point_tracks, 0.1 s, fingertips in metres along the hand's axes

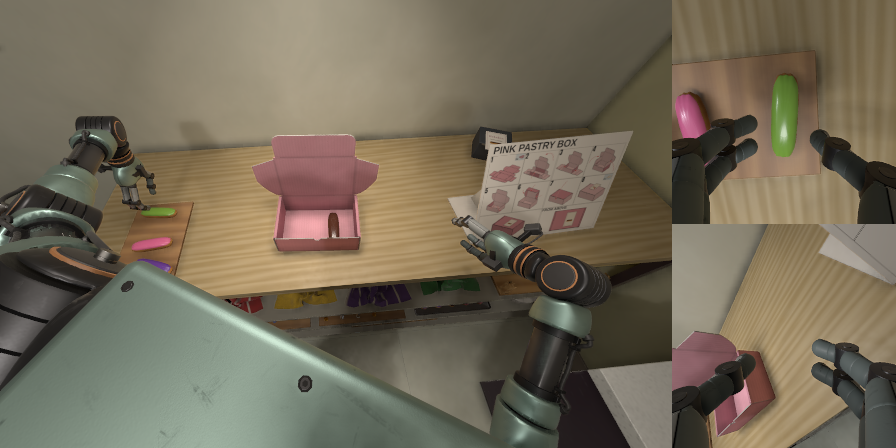R 308 20 612, -25 -30 92, 61 69 39, 49, tips 0 -34 146, 12 32 146, -12 32 146. L -584 -80 786, -14 59 80, 3 -80 60, 46, tips 0 32 146, 12 -31 146, -12 -31 146. Base. Camera 696, 0 -56 -83
0: (506.5, 251.1, 0.501)
1: (456.8, 221.2, 0.598)
2: (468.7, 240.8, 0.625)
3 thumb: (0.000, -0.034, 0.146)
4 index: (0.012, 0.032, 0.146)
5 middle: (-0.012, 0.032, 0.146)
10: (126.5, 167.6, 0.690)
11: (151.3, 189.5, 0.806)
12: (141.2, 205.3, 0.766)
13 thumb: (0.000, 0.032, 0.146)
14 index: (0.012, -0.031, 0.146)
15 middle: (-0.012, -0.031, 0.146)
base: (0.000, 0.000, 0.000)

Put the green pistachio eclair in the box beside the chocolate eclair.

0: (506.4, 251.1, 0.501)
1: (456.8, 221.1, 0.598)
2: (468.7, 240.8, 0.626)
3 thumb: (0.000, -0.035, 0.145)
4 index: (0.012, 0.033, 0.146)
5 middle: (-0.012, 0.033, 0.146)
10: (128.3, 170.1, 0.697)
11: (152.7, 191.3, 0.812)
12: (142.7, 207.2, 0.773)
13 thumb: (0.000, 0.031, 0.146)
